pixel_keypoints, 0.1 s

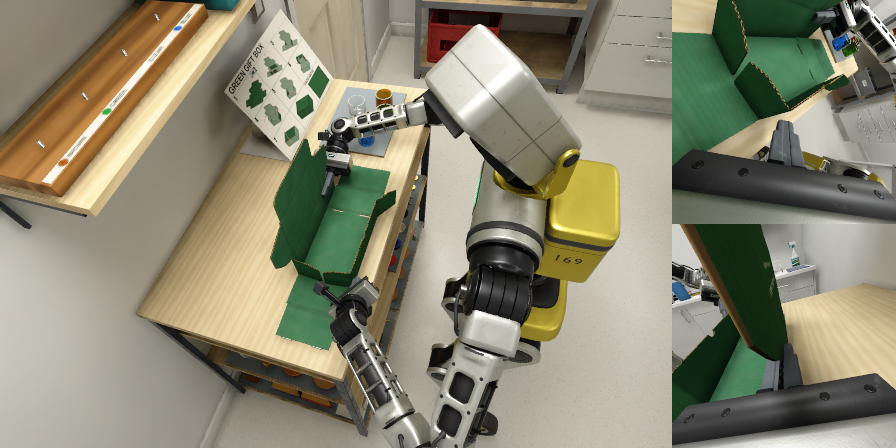R -39 -89 1243, -29 91 -31, -94 -20 29, 3. L 52 144 1079, 12 -31 94, 72 -62 -30, 0. Base. Camera 1892, -13 -56 -82

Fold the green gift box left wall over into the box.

R498396501488451500484449498 L499649472510605473505613474
